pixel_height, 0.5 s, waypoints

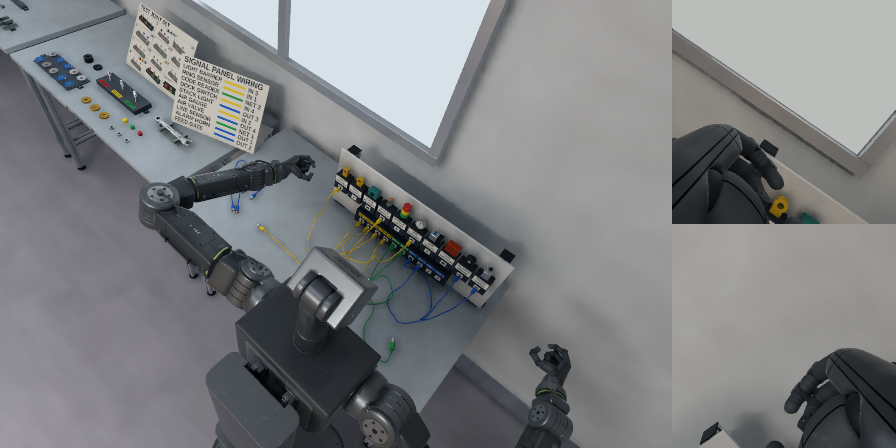R 655 999 419, -22 26 94, 97 -1 23, 14, tips 14 21 91, 14 59 92, 5 36 63, -8 34 55, -18 32 50. L 60 1000 957, 96 26 -12, -13 0 -99, 15, tips 14 -21 90, 14 -59 92, 5 -37 62, -9 -34 55, -18 -33 50. Base. Camera 1390, 10 79 60, 99 -13 0

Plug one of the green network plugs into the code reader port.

R540344391500500500501t500500500i500500500m500500500r500500500l500500499 L313170389500500500499t500501500i500500500m500500500r500500500l501500500 B498638500
